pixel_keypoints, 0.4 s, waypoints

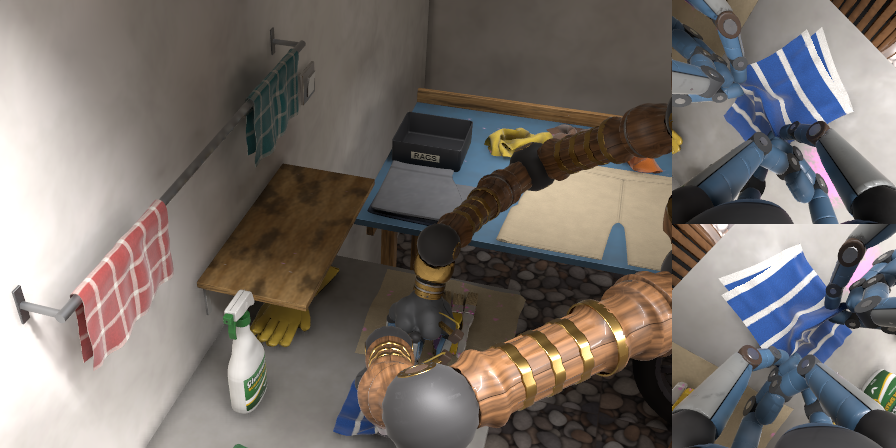R 147 303 1673, -17 93 32, -94 -25 22, 0, tips 0 -3 174, -25 0 111, 8 13 180, 18 0 144. L 108 363 1587, 8 55 83, 95 22 -24, 0, tips 0 5 175, -27 0 110, 5 -14 182, 12 0 139. Base. Camera 2206, -1 -81 -59

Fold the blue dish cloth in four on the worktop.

R584628491577711492567707492t500502499i499500503m499496498r508500490 L555731489562771489549766490t500496497i501500504m500505497r505500489 B500500500
